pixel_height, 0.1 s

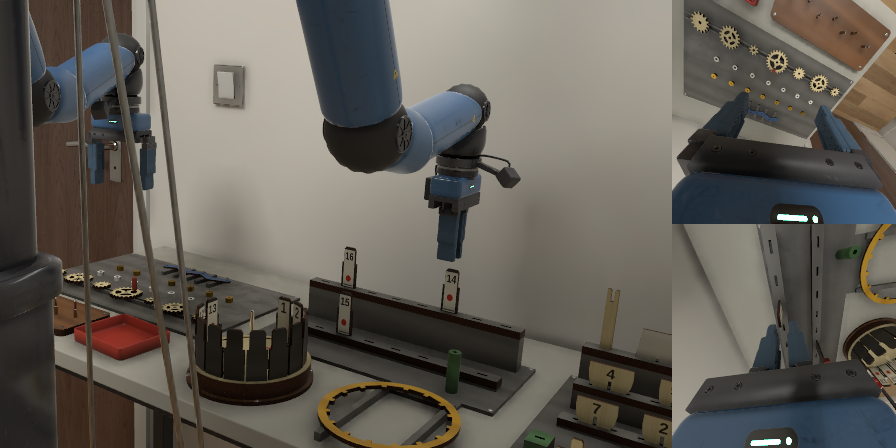R 196 281 1099, 0 100 0, -51 0 -86, 16. L -379 231 1299, 0 100 0, -95 0 31, 94. Base. Camera 455, 1 22 98, 100 -6 0

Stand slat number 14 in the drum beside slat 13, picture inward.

R452265149500504500500 L121179224 B500500500
